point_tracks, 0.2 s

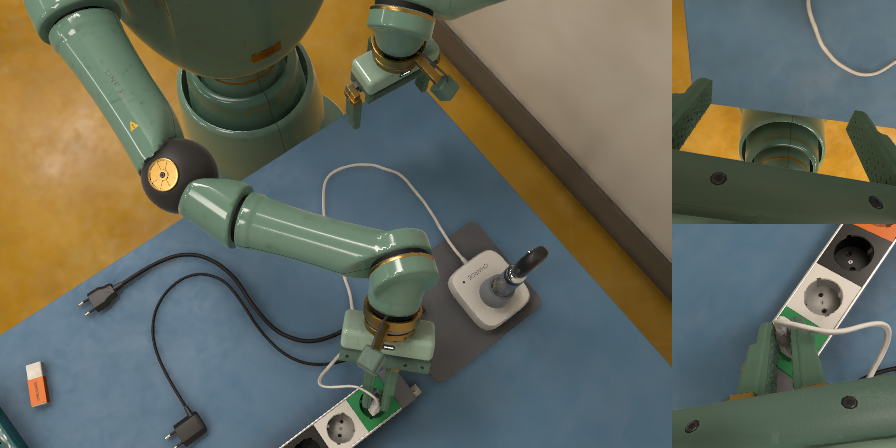R 53 228 794, -10 87 48, -99 -14 5, 12. L 79 -184 906, -1 33 95, -85 49 -17, 110. Camera 918, 1 -33 -94
0: (388.4, 324.6, 0.736)
1: (387.6, 398.7, 0.793)
2: (363.4, 394.9, 0.795)
10: (395.5, 52.6, 0.793)
11: (350.7, 120.1, 0.895)
12: (423.4, 80.3, 0.918)

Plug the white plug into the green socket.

0: (387.6, 325.7, 0.739)
1: (382.3, 398.7, 0.797)
2: (367.2, 396.2, 0.798)
10: (395.5, 52.7, 0.793)
11: (350.7, 120.2, 0.895)
12: (423.4, 80.5, 0.918)
